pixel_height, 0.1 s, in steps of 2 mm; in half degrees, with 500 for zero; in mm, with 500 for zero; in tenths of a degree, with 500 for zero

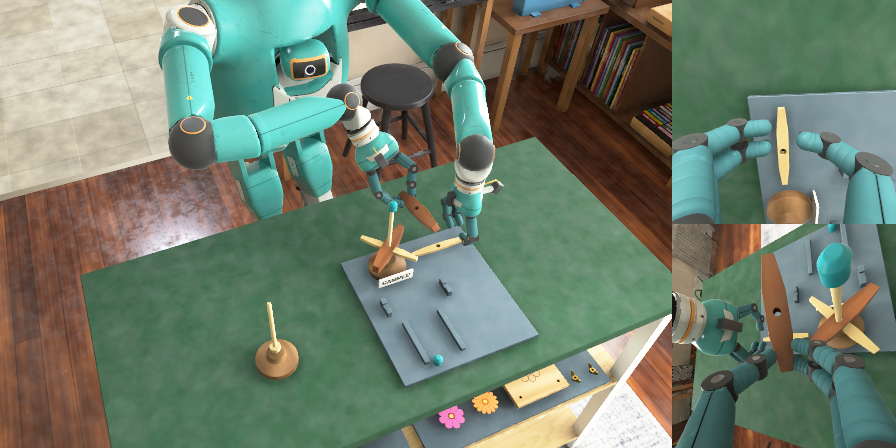R 140 901 898, 54 79 -30, -83 43 -36, 13, tips 0 -15 145, 12 16 147, -12 15 146. L 271 1017 896, 0 100 0, 29 0 -96, 24, tips 0 21 130, 12 -20 131, -12 -20 131. Base. Camera 1864, 0 74 67, 100 0 0

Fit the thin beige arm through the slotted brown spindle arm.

R403194481500500500487t500521490i500482493m500483493 L456234418500500500501t500500501i500500500m500500500 B500500500
